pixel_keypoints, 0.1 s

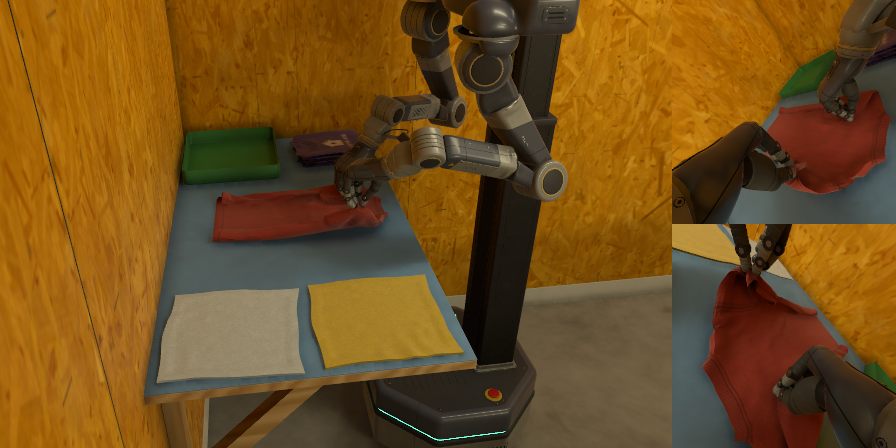R 44 -72 1606, -2 88 48, -81 27 -52, 0, tips 13 45 123, 21 45 124, 1 50 126, -13 48 122, -27 49 109. L 52 -56 1410, -22 76 61, 82 49 -30, 0, tips 17 -38 126, 20 -52 126, 8 -50 127, -13 -47 122, -27 -49 110. Base. Camera 1564, -1 -87 -50

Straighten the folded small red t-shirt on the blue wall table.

R517392499520455500512459498t507528484i498485492m503489494r500501500l500501500 L535397500526466499517458501t502463482i499520491m496513493r500499500l499499500 B500500500
